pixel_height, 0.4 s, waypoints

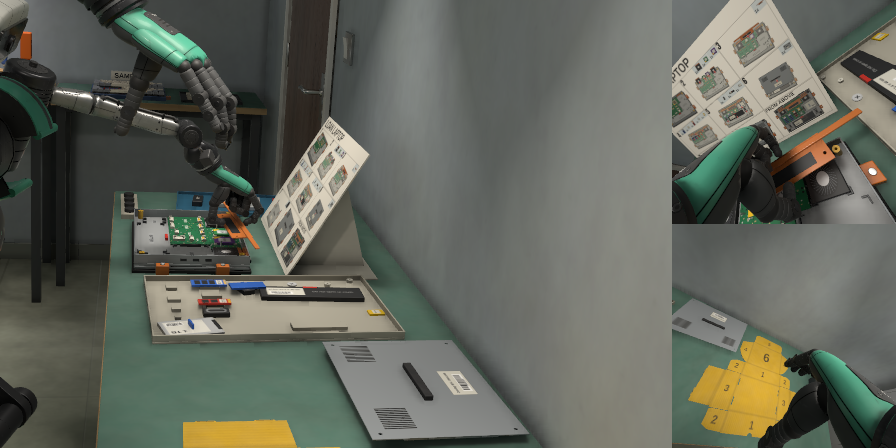R -167 215 1085, 0 100 0, 100 0 -7, 96, tips 15 -12 123, 21 106 124, 4 106 125, -13 107 122, -28 104 102. L -168 586 1972, -1 100 0, -94 -1 -34, 25, tips 17 -19 107, 17 -73 108, 7 -45 63, -10 -43 56, -22 -42 51. Base. Camera 658, 2 27 96, 100 -8 0

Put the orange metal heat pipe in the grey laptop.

R173130444 L222222060501517499485t501485495i502515494m500501500r500500500l501501501 B500500500
